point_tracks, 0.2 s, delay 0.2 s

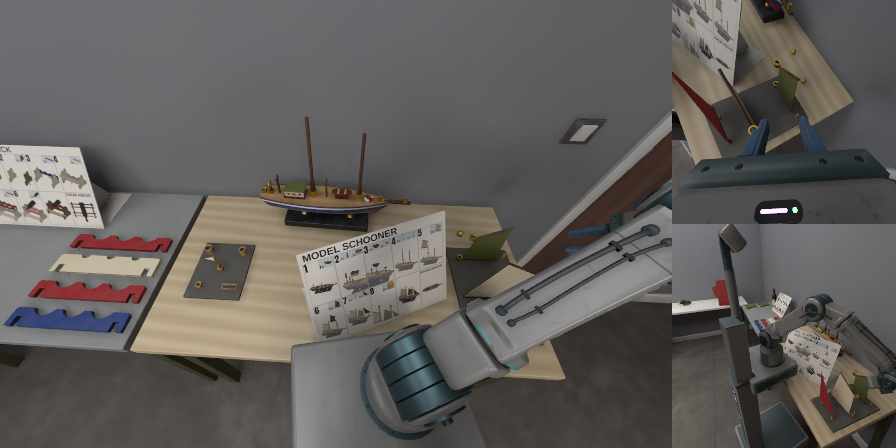R 600 47 664, -47 18 86, 47 -77 42, 43. Base. Head -7 51. Camera 801, 0 -63 -78
0: (643.5, 234.9, 0.560)
1: (571.6, 251.7, 0.650)
2: (574.0, 231.7, 0.677)
base: (0.000, 0.000, 0.000)
head: (-0.129, 0.889)

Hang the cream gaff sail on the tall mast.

0: (647.2, 261.8, 0.565)
1: (576.6, 279.4, 0.640)
2: (574.6, 259.4, 0.675)
head: (-0.129, 0.887)
